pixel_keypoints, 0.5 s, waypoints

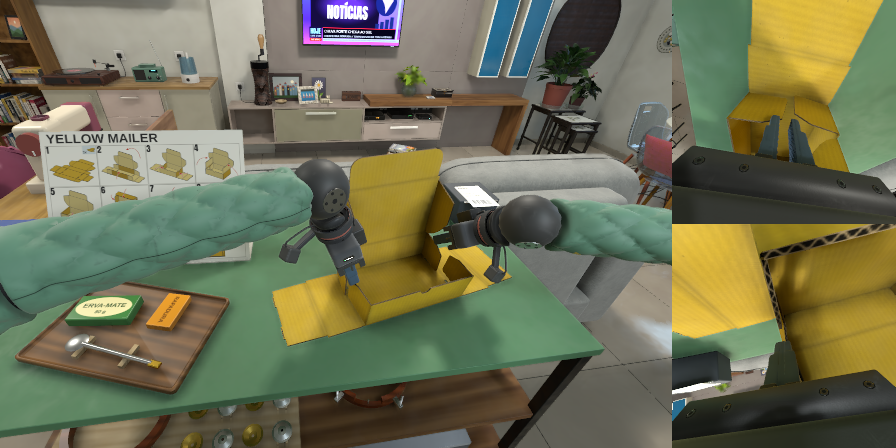R 234 34 702, -40 18 90, -89 15 -43, 0. L 28 96 595, 25 70 67, -33 -59 74, 14. Camera 498, 3 -82 -57

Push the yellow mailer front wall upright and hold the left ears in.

R645510505605522505598524505 L497515527507564531515586528
